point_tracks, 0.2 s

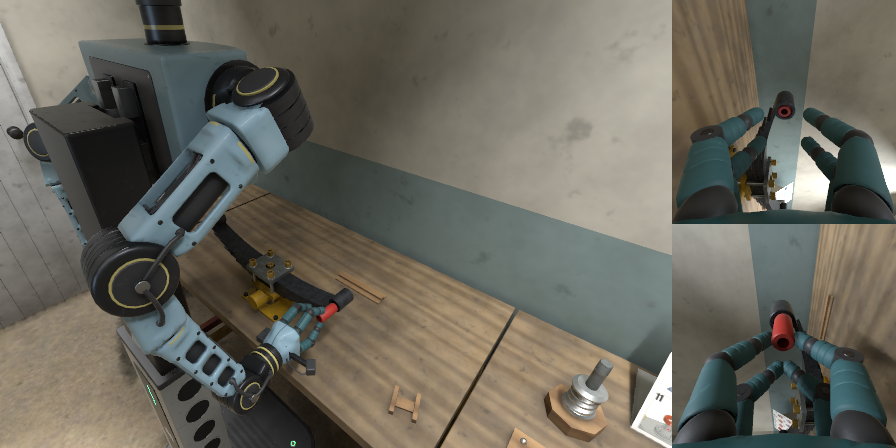R -50 200 761, 55 -40 73, -4 87 50, 17, tips 19 -17 130, 19 16 130, -19 4 131, -19 -6 131. L -458 18 1041, 76 -32 57, 3 -86 -52, 40, tips 19 28 131, 19 -28 131, -19 -28 131, -19 28 131. Base. Camera 740, 2 -85 -52
0: (275.7, 349.1, 0.673)
1: (312.4, 306.9, 0.752)
2: (312.4, 319.1, 0.770)
3: (0.019, -0.017, 0.130)
4: (0.019, 0.016, 0.130)
5: (-0.019, 0.004, 0.131)
6: (-0.019, -0.006, 0.131)
10: (141.6, 242.6, 0.973)
11: (182.3, 220.4, 1.025)
12: (186.2, 237.1, 1.056)
13: (0.019, 0.028, 0.131)
14: (0.019, -0.028, 0.131)
15: (-0.019, -0.028, 0.131)
16: (-0.019, 0.028, 0.131)
base: (0.000, 0.000, 0.000)

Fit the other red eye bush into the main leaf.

0: (278.3, 347.0, 0.677)
1: (314.6, 307.8, 0.760)
2: (314.5, 315.0, 0.771)
3: (0.019, -0.003, 0.125)
4: (0.018, -0.009, 0.117)
5: (-0.019, -0.020, 0.115)
6: (-0.019, 0.019, 0.116)
10: (141.5, 242.6, 0.973)
11: (182.3, 220.4, 1.025)
12: (186.2, 237.2, 1.056)
14: (0.019, -0.029, 0.131)
